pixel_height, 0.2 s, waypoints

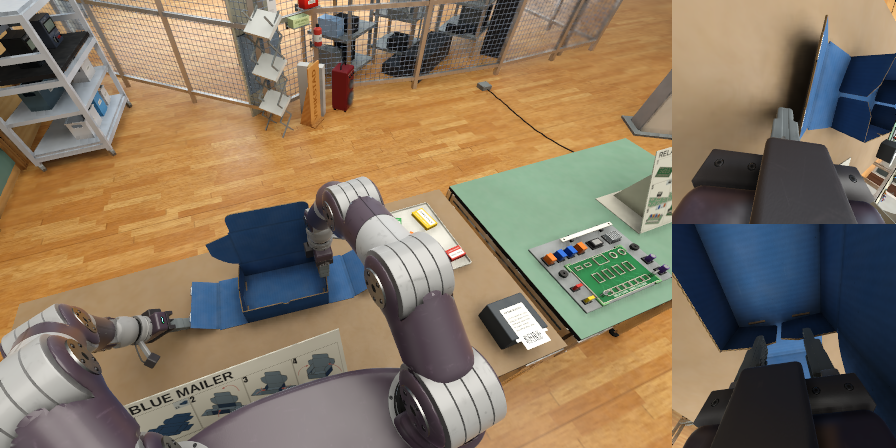R -43 820 519, 0 100 2, -26 -2 97, 52. L -432 876 355, 42 80 43, 81 -54 22, 0. Base. Camera 905, 0 77 64, 100 0 0

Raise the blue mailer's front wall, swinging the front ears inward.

R321267073498500500501 L185322028 B500500500
